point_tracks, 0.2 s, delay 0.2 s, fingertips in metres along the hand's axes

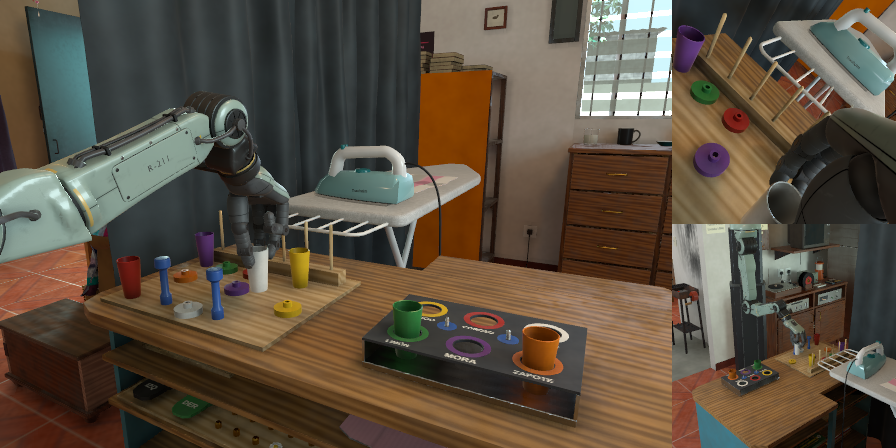R -139 51 810, 2 97 24, 34 -23 91, 34, tips 19 30 149, 31 83 150, 8 82 149, -13 49 73. Base. Camera 349, -1 -97 -23
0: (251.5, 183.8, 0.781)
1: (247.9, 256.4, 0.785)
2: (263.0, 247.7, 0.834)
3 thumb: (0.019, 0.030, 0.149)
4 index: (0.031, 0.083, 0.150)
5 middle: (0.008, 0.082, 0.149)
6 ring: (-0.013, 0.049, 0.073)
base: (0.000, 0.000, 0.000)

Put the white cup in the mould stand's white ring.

0: (302.1, 179.8, 0.743)
1: (298.0, 254.6, 0.755)
2: (310.1, 248.4, 0.788)
3 thumb: (0.019, 0.034, 0.148)
4 index: (0.030, 0.080, 0.149)
5 middle: (0.008, 0.081, 0.150)
6 ring: (-0.013, 0.049, 0.071)
